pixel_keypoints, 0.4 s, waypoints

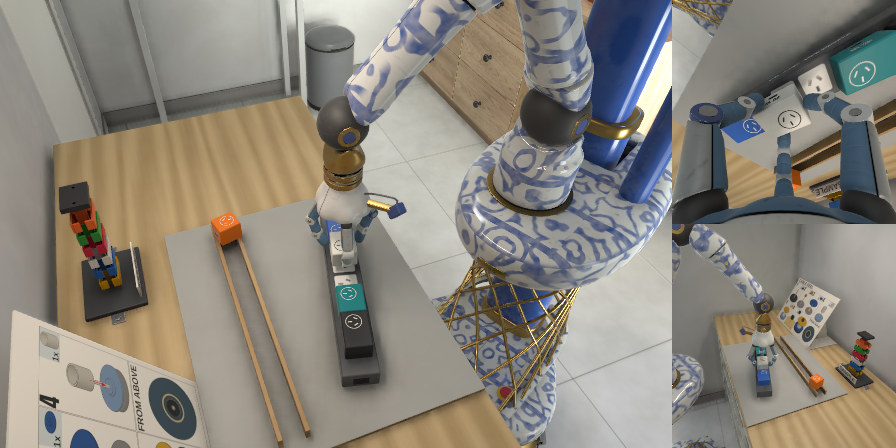R 13 36 922, 1 70 71, -80 43 -42, 51, tips 0 -34 146, 28 17 146, -29 17 146. Base. Camera 768, 0 -71 -71

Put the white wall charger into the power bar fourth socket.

R496445469517508475477542468t500492500i506503500m494503500 B500500500
